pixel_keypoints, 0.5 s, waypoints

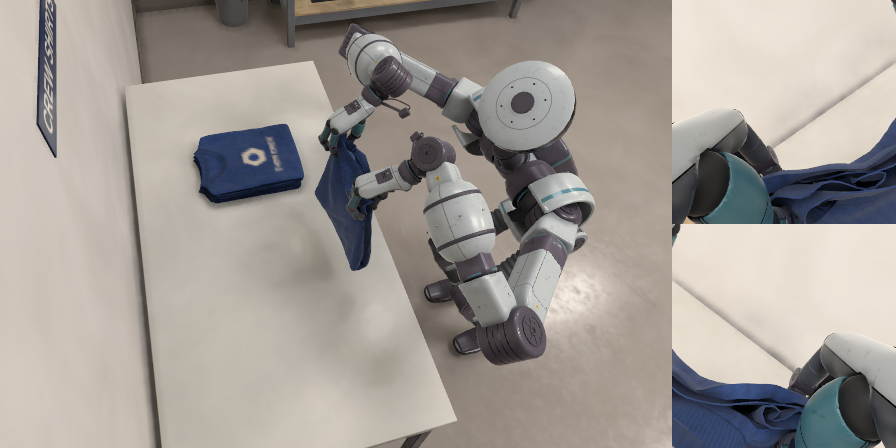R 9 -211 1535, -19 60 78, -90 21 -37, 4, tips 22 47 152, 30 70 154, 6 72 153. L 72 -38 1422, -19 59 78, 95 -7 29, 0, tips 23 -48 152, 29 -70 155, 6 -67 153. Base. Camera 1509, 6 -57 -82

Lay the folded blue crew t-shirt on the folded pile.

R511340501505386499500387501t503522491i499486495m501495498 L538432500530477500523477500t502477491i500517493m500504498 B513426500
